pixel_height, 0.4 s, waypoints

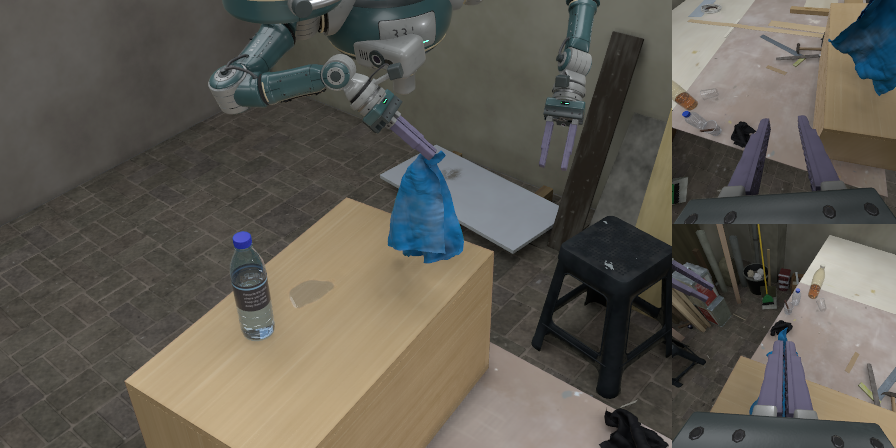R 114 838 1348, 71 65 -28, -36 0 -93, 2. L 389 966 1476, -30 64 -71, -92 0 39, 34. Camera 1549, -5 59 80, 100 8 0

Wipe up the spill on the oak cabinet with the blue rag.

R426146723500500500502 L553162583501501500500
